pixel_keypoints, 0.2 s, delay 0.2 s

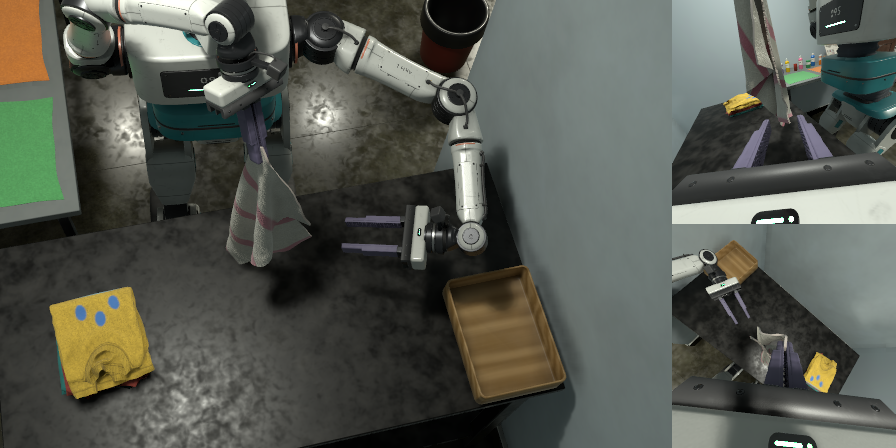R -136 -123 1532, 12 75 65, -70 53 -48, 3. L 29 23 1858, -97 -3 23, 13 -89 44, 50. Base. Camera 1882, 7 -43 -90

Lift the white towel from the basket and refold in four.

R410308500426390499418398501 L564511507510492505508532506 B500500500
